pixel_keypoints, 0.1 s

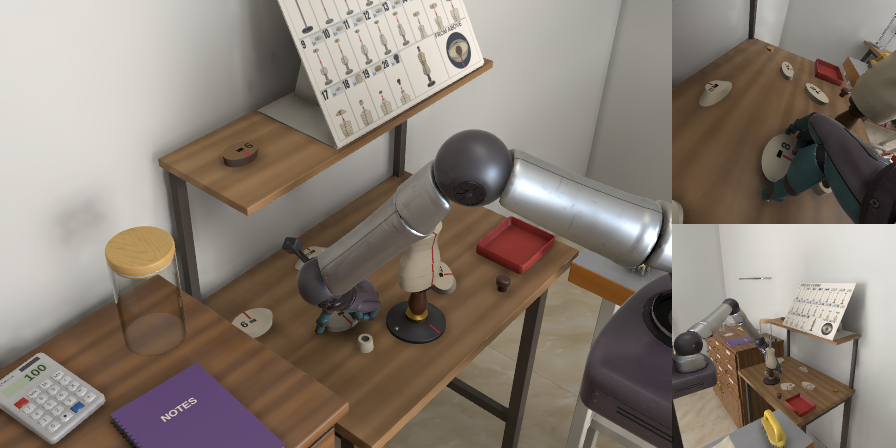R 12 165 1540, -20 62 76, 76 -39 52, 62, tips 15 -5 124, 15 99 126, 6 44 74, -10 40 66, -22 39 59. Base. Camera 1070, 0 -80 -60

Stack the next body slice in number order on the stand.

R520578500490647501521620499t500505500i500495500m500500499r500500499l500500500 B500500500
